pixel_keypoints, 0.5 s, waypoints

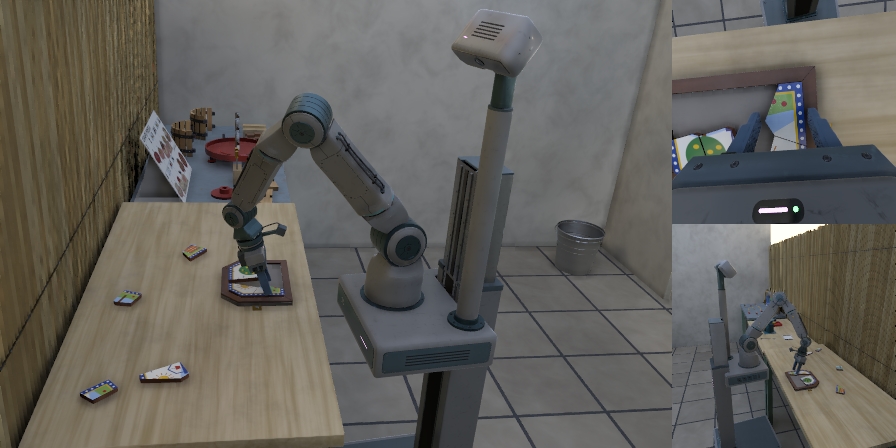R -186 161 1747, 26 86 43, 13 41 -90, 60. Base. Camera 895, 6 -92 -40

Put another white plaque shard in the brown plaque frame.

R418528473415571486405607457 B500500500
